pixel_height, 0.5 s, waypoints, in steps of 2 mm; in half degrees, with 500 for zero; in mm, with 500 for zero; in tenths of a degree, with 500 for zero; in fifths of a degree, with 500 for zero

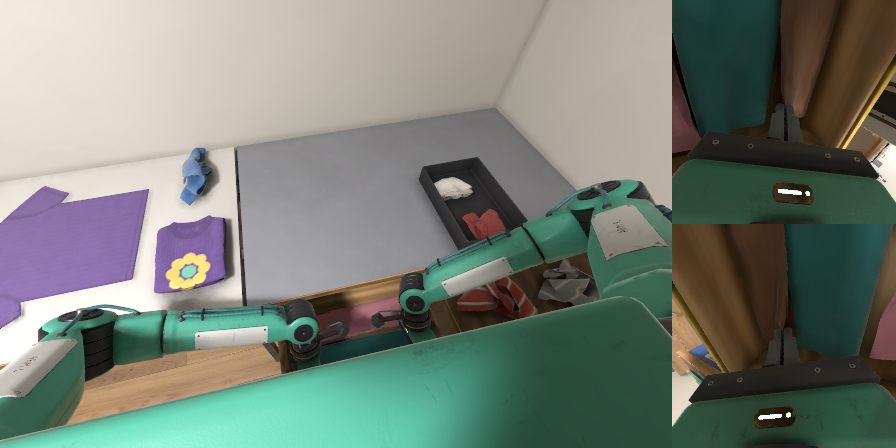R 206 794 148, 13 84 -53, -19 54 82, 2. L -49 794 84, 13 84 -53, 20 -54 -82, 2. Base. Head -12 54. Camera 1507, 0 81 59, 100 0 0

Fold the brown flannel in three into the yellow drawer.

R416359355500500500498 L315389355501500500498
